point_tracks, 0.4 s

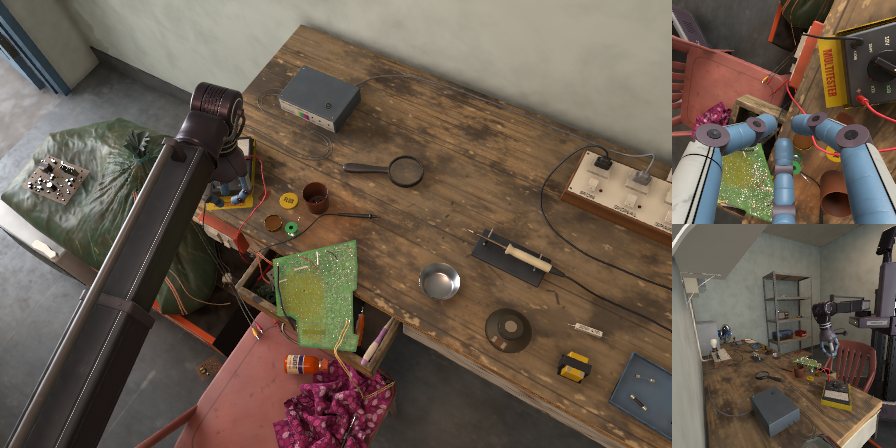R -226 -57 1103, -10 58 81, 67 -57 49, 17, tips 0 -17 147, 14 8 146, -14 8 147. Camera 1059, -10 -46 -88
0: (221.5, 156.1, 1.006)
1: (218.9, 200.4, 1.094)
2: (232.5, 190.9, 1.112)
3: (0.000, -0.017, 0.147)
4: (0.014, 0.008, 0.146)
5: (-0.014, 0.008, 0.147)

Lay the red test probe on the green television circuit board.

0: (223.7, 160.5, 1.019)
1: (221.0, 203.9, 1.107)
2: (234.3, 194.5, 1.125)
3: (0.000, -0.016, 0.146)
